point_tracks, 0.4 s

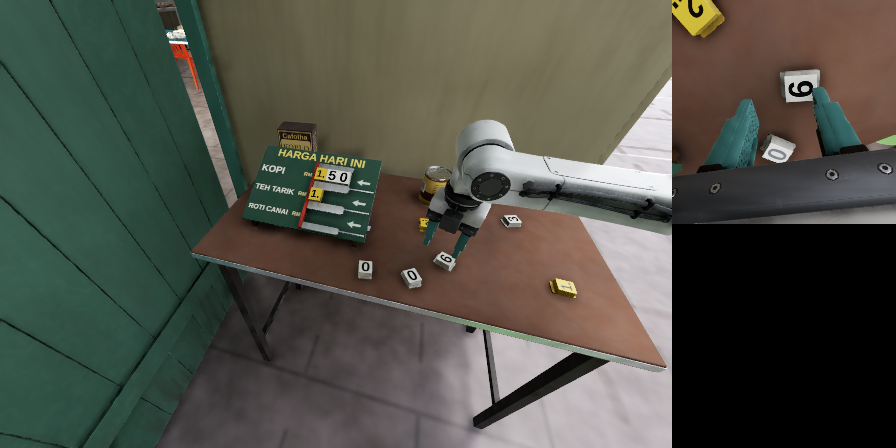R 231 44 570, 0 71 70, 81 41 -42, 52. Base. Head -49 43. Camera 476, 0 -73 -68
0: (460.0, 200.4, 0.486)
1: (425.8, 236.1, 0.585)
2: (458.4, 250.7, 0.555)
base: (0.000, 0.000, 0.000)
head: (-0.850, 0.750)

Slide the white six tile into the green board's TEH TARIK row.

0: (467.5, 207.4, 0.493)
1: (433.3, 241.6, 0.593)
2: (464.7, 258.4, 0.558)
head: (-0.848, 0.751)
